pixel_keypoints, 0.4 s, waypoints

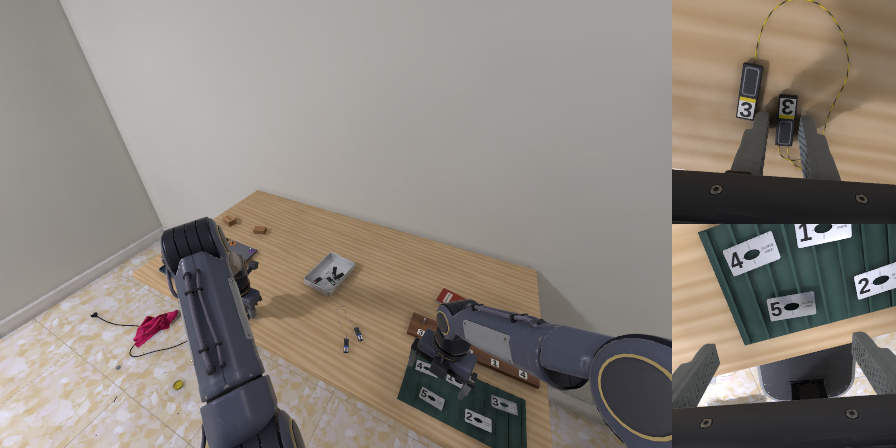R 237 362 662, 0 81 59, 79 36 -50, 110. L -291 296 930, 2 77 64, 91 24 -33, 24. Camera 1604, 0 -81 -59

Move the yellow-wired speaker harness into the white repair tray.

R610684499573701499626753500 L404598502418635502407628501
